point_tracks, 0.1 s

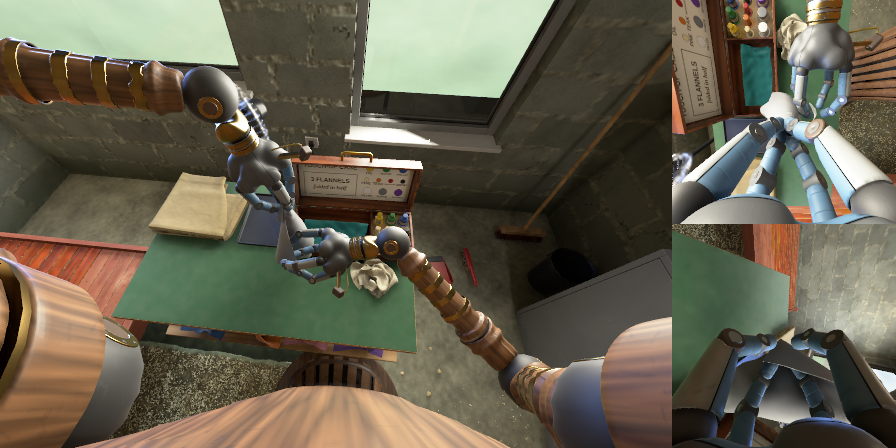R -124 97 724, -93 18 33, -24 -95 -17, 36, tips 0 -28 179, 28 0 179, 0 28 179, -27 0 179. L -128 -53 641, 25 53 81, 61 56 -56, 0, tips 0 11 181, 9 1 182, -2 -8 183, -14 -2 180. Camera 1708, 0 -53 -85
0: (330.1, 251.6, 0.684)
1: (293.2, 267.0, 0.729)
2: (287.7, 248.2, 0.719)
3: (0.000, -0.028, 0.179)
4: (0.028, 0.000, 0.179)
5: (0.000, 0.028, 0.179)
6: (-0.027, 0.000, 0.179)
10: (259.6, 167.1, 0.544)
11: (285.2, 203.6, 0.635)
12: (281.2, 199.4, 0.647)
13: (0.000, 0.011, 0.181)
14: (0.009, 0.001, 0.182)
15: (-0.002, -0.008, 0.183)
16: (-0.014, -0.002, 0.180)

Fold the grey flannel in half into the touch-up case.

0: (328.9, 252.3, 0.685)
1: (292.1, 267.5, 0.730)
2: (286.6, 248.8, 0.720)
4: (0.027, 0.000, 0.179)
5: (0.000, 0.027, 0.179)
6: (-0.028, 0.000, 0.179)
13: (0.000, -0.005, 0.172)
14: (-0.014, 0.000, 0.168)
15: (0.000, 0.017, 0.170)
16: (0.005, 0.000, 0.168)
